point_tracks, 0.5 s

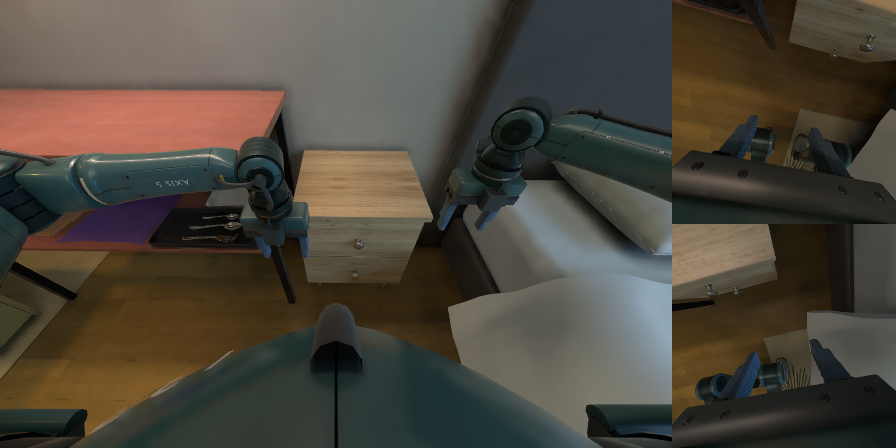R 266 -1 475, 0 68 73, 100 1 -1, 70. L -105 57 473, 1 68 73, 100 0 -1, 70. Base. Head 0 47. Camera 1024, 0 -68 -73
0: (488.9, 174.9, 0.387)
1: (439.2, 222.1, 0.476)
2: (481.8, 222.7, 0.474)
10: (273.2, 208.9, 0.385)
11: (306.3, 250.2, 0.472)
12: (263.9, 250.0, 0.473)
base: (0.000, 0.000, 0.000)
head: (0.000, 0.822)

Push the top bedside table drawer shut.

done
